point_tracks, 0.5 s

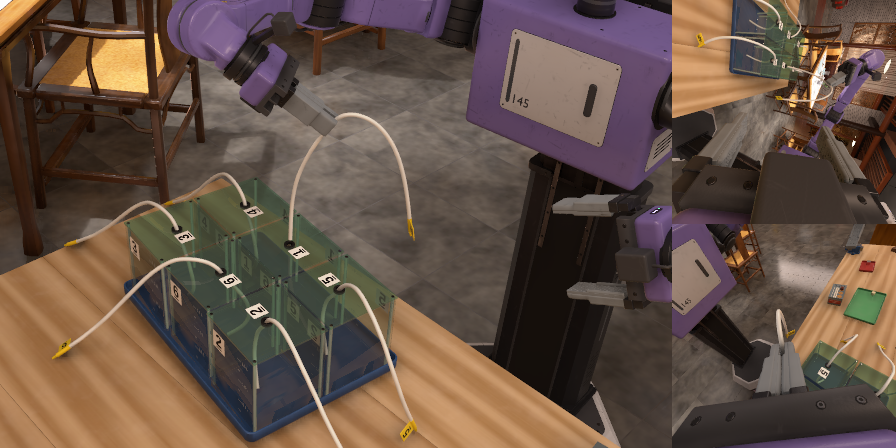R -14 -143 1234, 78 57 26, -15 57 -81, 5. L 278 29 1030, -67 -3 74, -22 -94 -24, 94. Camera 966, 5 -81 -59
0: (255.4, 67.5, 1.202)
1: (326.1, 116.1, 1.244)
2: (323.3, 124.8, 1.224)
10: (672.5, 253.5, 0.941)
11: (566.1, 201.1, 1.016)
12: (581.7, 293.1, 1.044)

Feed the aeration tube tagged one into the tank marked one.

0: (254.8, 80.6, 1.212)
1: (325.1, 128.3, 1.254)
2: (322.1, 137.4, 1.233)
10: (672.6, 253.5, 0.941)
11: (566.2, 201.1, 1.016)
12: (581.7, 293.1, 1.044)
